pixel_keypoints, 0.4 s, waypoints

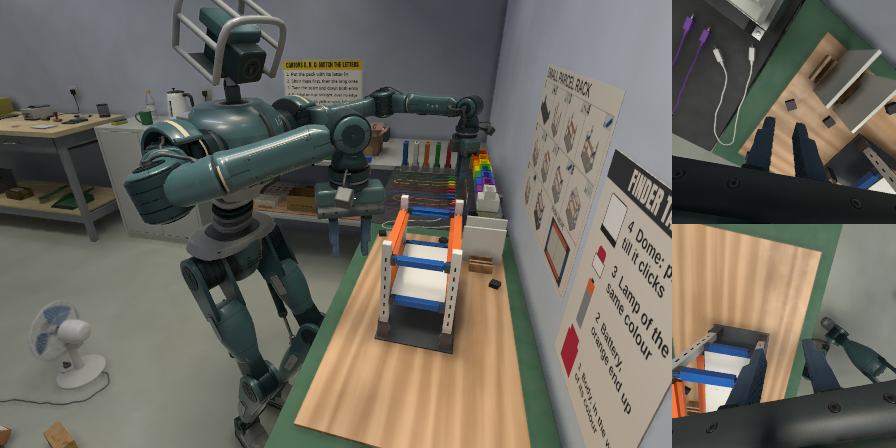R 25 44 672, 3 89 45, -99 8 -9, 41. L 401 -160 1206, 2 89 45, 10 44 -89, 21. Base. Camera 645, -3 -89 -45

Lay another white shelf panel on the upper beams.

R512441500530533500496537500 L628369500626427500621421500 B505525415
